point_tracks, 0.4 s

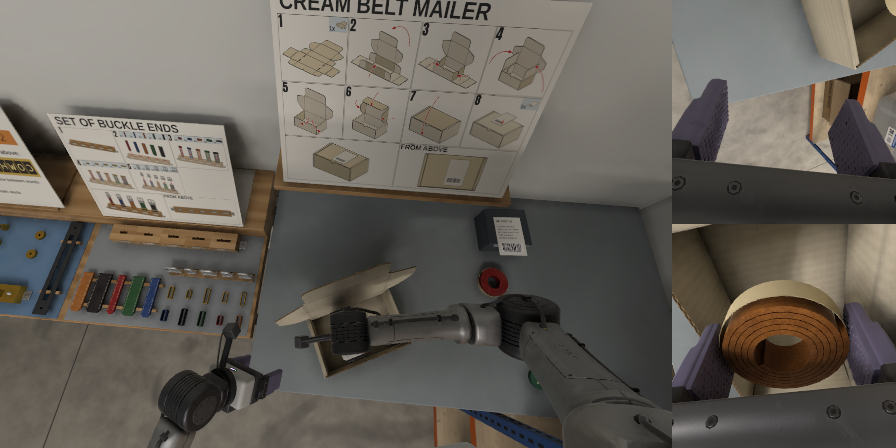R 25 268 729, 0 36 93, -35 -87 34, 83. L -166 322 655, 44 17 88, 87 13 -47, 80. Base. Head -8 69. Camera 886, 0 -36 -93
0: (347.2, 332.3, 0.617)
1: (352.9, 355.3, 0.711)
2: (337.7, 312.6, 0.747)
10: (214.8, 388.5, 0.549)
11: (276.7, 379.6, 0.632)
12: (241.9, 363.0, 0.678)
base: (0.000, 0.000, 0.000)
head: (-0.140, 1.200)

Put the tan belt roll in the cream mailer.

0: (343.7, 335.4, 0.677)
1: (349.2, 354.4, 0.773)
2: (336.5, 318.4, 0.805)
10: (214.6, 388.7, 0.549)
11: (276.5, 379.9, 0.631)
12: (241.7, 363.2, 0.678)
